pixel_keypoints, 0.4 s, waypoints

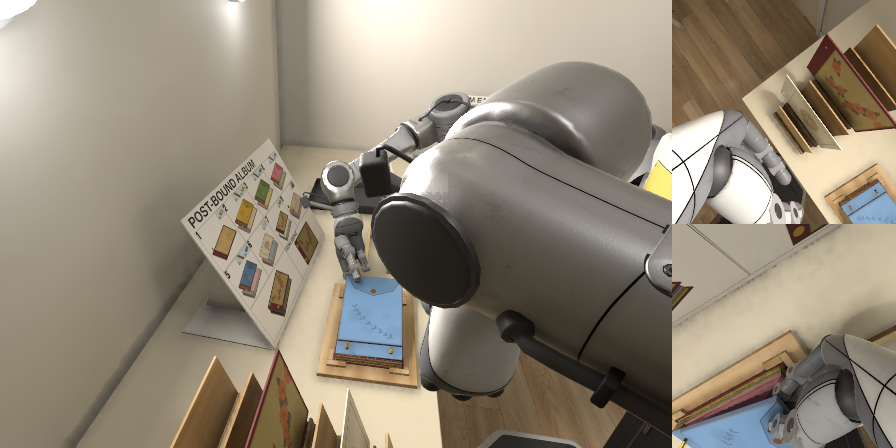R 45 119 868, 25 70 -67, 6 68 73, 2, tips 17 42 134, 26 59 135, 7 60 135, -11 46 61. L 93 102 393, 7 16 98, 10 -98 16, 10, tips 15 -31 134, 17 -69 135, 7 -47 80, -11 -43 71. Base. Camera 1411, 4 -86 -52

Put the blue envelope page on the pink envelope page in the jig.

R505515486520581503520585500t500502499i499498499m500499499r500499500 L623677500595627501593681499t500500500i500499500m500500500r500500500 B500500500
